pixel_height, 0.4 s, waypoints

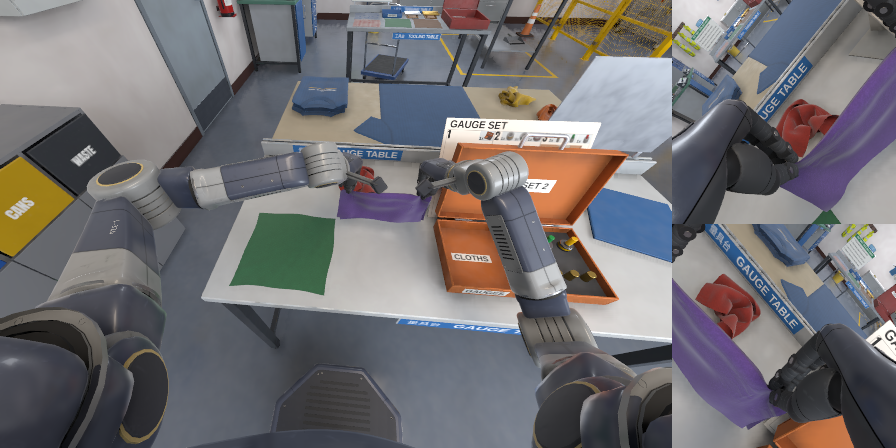R 230 443 451, 2 98 20, -22 -19 96, 0, tips 14 37 125, 21 48 125, 5 49 126, -13 47 121, -28 49 109. L 38 441 469, 1 98 21, -40 20 -89, 0, tips 15 -39 125, 21 -51 126, 5 -49 125, -12 -47 122, -28 -49 110. Base. Head 5 52. Camera 605, 0 79 61, 100 0 0

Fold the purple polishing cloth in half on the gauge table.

R423199145505501499500t505531486i498484493m500491495r500500500l500500500 L352194145503500499501t504469486i499519492m500507496r500500500l500499500 B500500500
